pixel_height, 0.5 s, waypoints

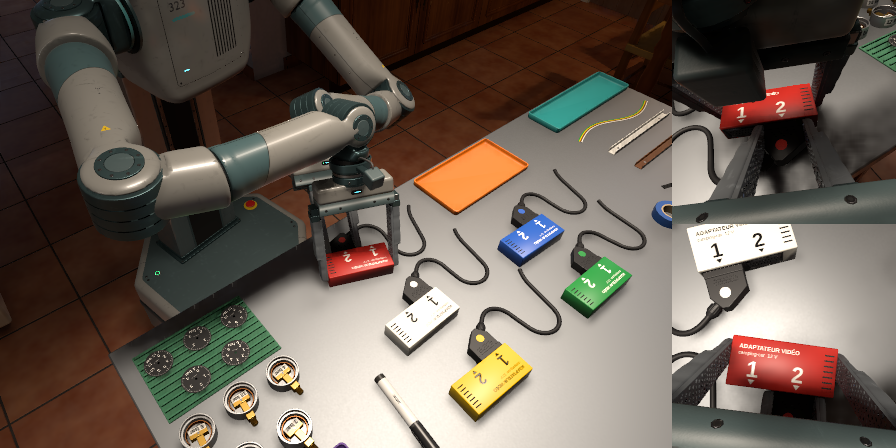R 45 707 572, 10 94 -33, -96 0 -27, 119. L 14 706 619, 21 62 -76, -96 0 -27, 46. Camera 729, 0 72 69, 100 0 0

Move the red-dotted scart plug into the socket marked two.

R358259035499500500509 L339236032500500500560
